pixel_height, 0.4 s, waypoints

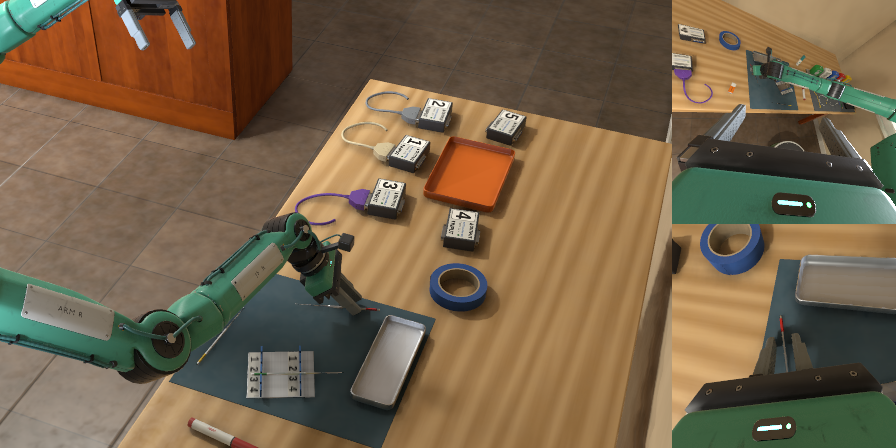R 57 1292 1306, 61 79 -3, -6 0 -100, 24. L -299 879 1568, 47 57 -68, -58 -38 -72, 110. Camera 1312, 1 64 77, 100 -2 0

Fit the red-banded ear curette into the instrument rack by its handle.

R353302016500501499500 L166041432
